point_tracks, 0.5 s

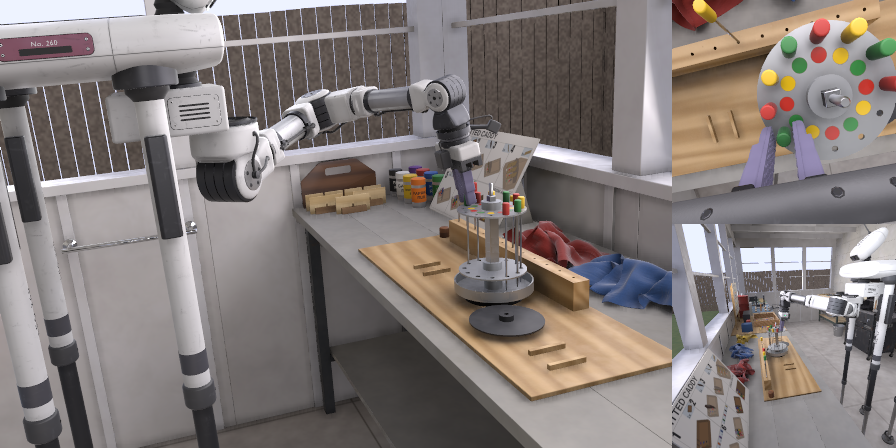R 277 -57 1331, 26 92 30, 28 22 -93, 20. Base. Camera 1376, -8 -96 -26
0: (454.6, 141.8, 1.295)
1: (461.8, 194.5, 1.349)
2: (470.7, 197.9, 1.312)
base: (0.000, 0.000, 0.000)

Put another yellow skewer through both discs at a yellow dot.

0: (461.3, 123.5, 1.298)
1: (466.7, 176.3, 1.359)
2: (478.9, 180.2, 1.309)
